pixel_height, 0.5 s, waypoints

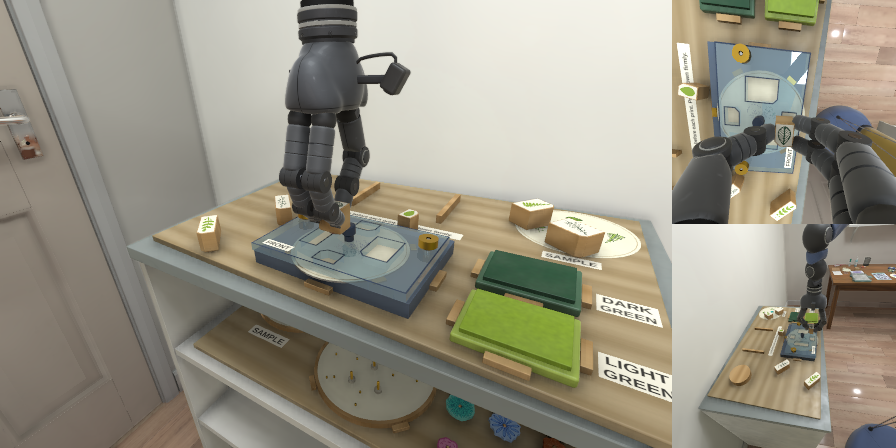R -10 156 388, -2 100 -2, -53 -3 -85, 17, tips 0 -20 175, 15 20 177, -15 19 178. Camera 276, -2 43 90, 100 5 0

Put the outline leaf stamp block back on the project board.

R457186103499449500485t500528487i500476490m500475489
